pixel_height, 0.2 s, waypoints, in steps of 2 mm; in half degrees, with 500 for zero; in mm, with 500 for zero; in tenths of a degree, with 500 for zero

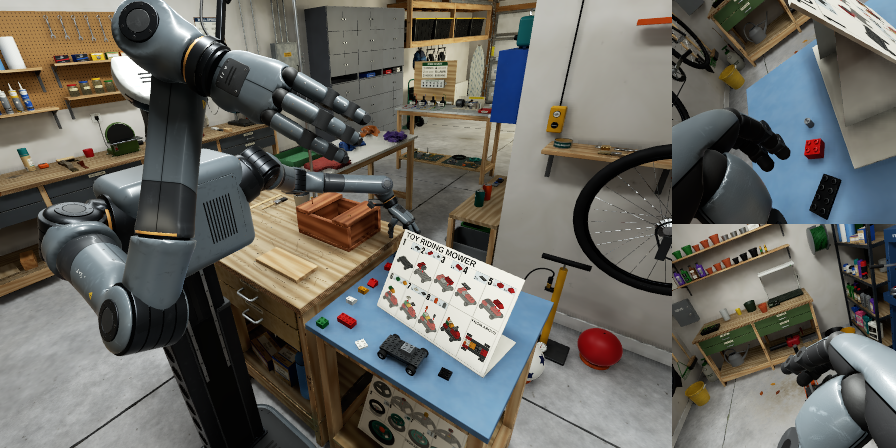R -11 79 434, 74 57 35, 42 1 -91, 96, tips 17 -13 122, 29 106 123, 6 107 125, -18 107 121. L 216 703 1202, -1 100 -1, -83 0 56, 78, tips 16 1 123, 28 -94 125, 6 -94 125, -13 -40 67. Base. Camera 1687, -3 46 89, 100 7 0

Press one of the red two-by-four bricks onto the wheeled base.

R330117804t500500500i500500500m500500500r500500500 L398248462501496500499t500500500i500500500m500500500r500500500 B500500500
